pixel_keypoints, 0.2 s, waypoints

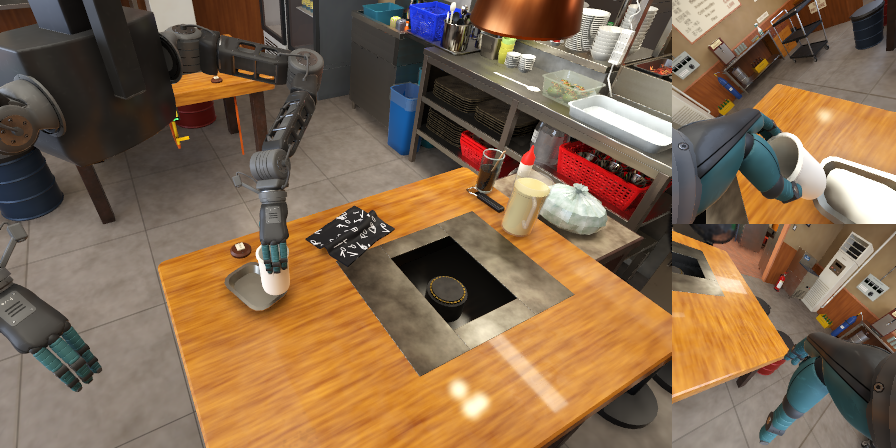R -421 202 637, -2 76 65, 89 31 -34, 96, tips 15 -12 123, 21 106 124, 4 106 125, -13 107 122. L -156 81 996, -1 76 65, -14 -64 75, 64, tips 15 -8 124, 21 -87 125, 4 -87 125, -12 -81 122. Base. Camera 889, 2 -76 -65

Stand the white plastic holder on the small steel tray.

R195620499208669499256716499 L407476529415518521411546534t501482499i500512500m500506499r500499500 B500500500
